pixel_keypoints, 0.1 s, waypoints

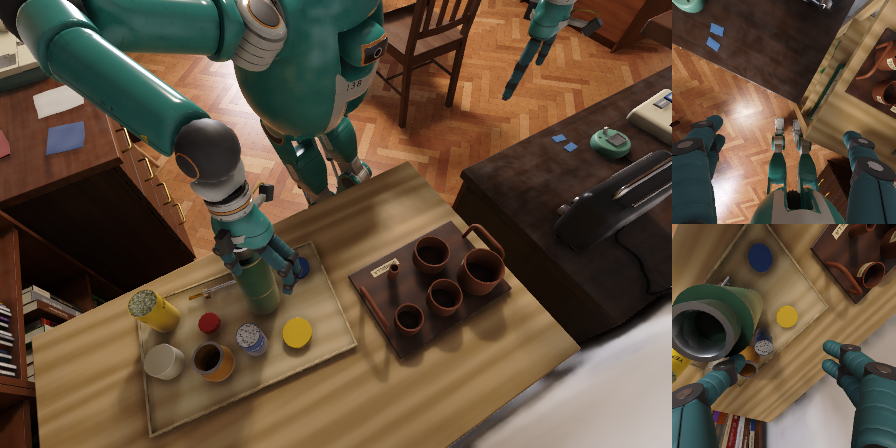R -120 82 561, 11 71 69, 93 16 -32, 85, tips 0 -51 145, 12 50 147, -12 50 147. L 389 -313 717, 3 54 84, -61 68 -41, 126, tips 0 75 145, 12 -74 147, -12 -74 147. Base. Camera 742, -3 -53 -84

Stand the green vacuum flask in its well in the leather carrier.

R385467452380525478439551493t500499500i500500500m500500500 L713184497670302497698249497 B500500500
